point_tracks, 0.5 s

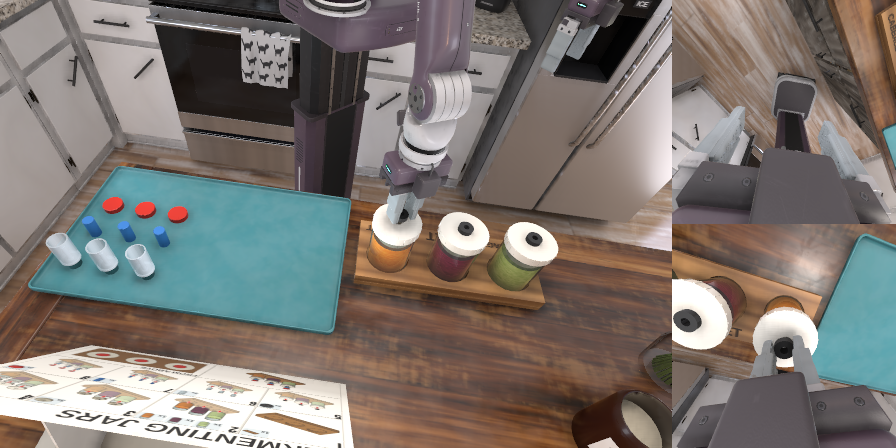R 114 -21 662, -8 65 76, -94 21 -28, 24. L 466 -341 783, -8 64 76, -77 45 -45, 94. Base. Camera 641, 8 -64 -76
0: (418.2, 156.5, 0.571)
1: (412.2, 208.1, 0.668)
2: (389.7, 213.1, 0.656)
10: (597.7, -8.4, 0.691)
11: (548.0, 63.5, 0.757)
12: (575.9, 49.5, 0.809)
base: (0.000, 0.000, 0.000)

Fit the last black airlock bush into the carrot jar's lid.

0: (416.6, 157.0, 0.573)
1: (408.4, 208.9, 0.668)
2: (391.0, 212.8, 0.659)
10: (597.7, -8.4, 0.691)
11: (548.1, 63.5, 0.757)
12: (576.0, 49.6, 0.809)
